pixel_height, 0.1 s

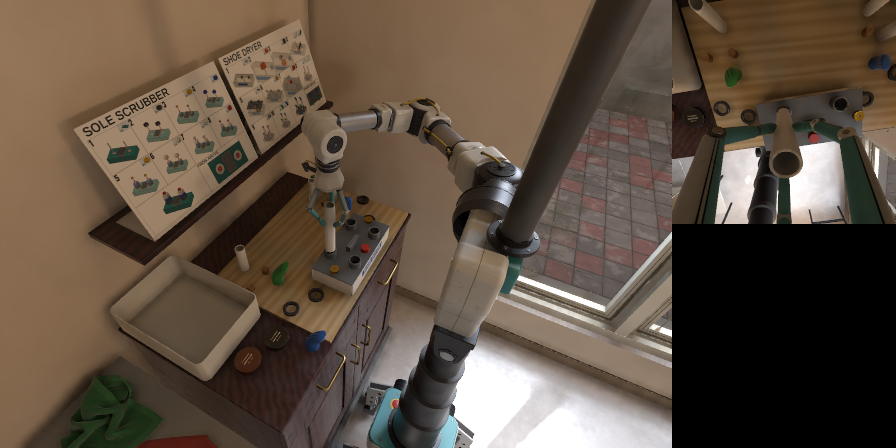R -19 785 823, 1 100 1, 92 -1 39, 25, tips 0 -19 198, 17 10 198, -15 9 198. Base. Camera 1019, 0 69 72, 100 0 0

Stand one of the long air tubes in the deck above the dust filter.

R329222229501500500498t500528489i465477482m535479483 B500500500
